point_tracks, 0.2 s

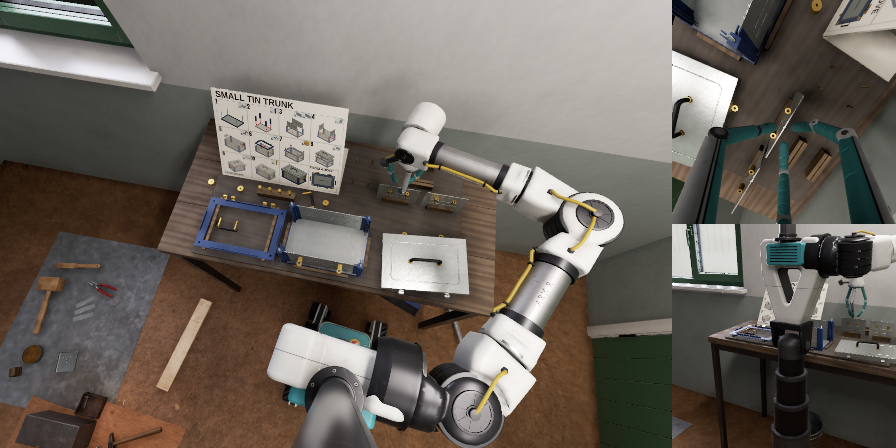R 203 -123 1026, 0 36 93, 20 -92 35, 27, tips 0 -20 200, 17 10 200, -17 10 200. Base. Camera 1050, 0 -36 -93
0: (408.2, 162.9, 0.914)
1: (399.4, 189.9, 1.018)
2: (401.3, 176.7, 1.034)
3: (0.000, -0.020, 0.200)
4: (0.017, 0.010, 0.200)
5: (-0.017, 0.010, 0.200)
base: (0.000, 0.000, 0.000)

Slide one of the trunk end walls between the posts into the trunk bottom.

0: (407.0, 165.8, 0.928)
1: (398.5, 192.2, 1.032)
2: (400.4, 179.1, 1.048)
4: (0.017, 0.010, 0.199)
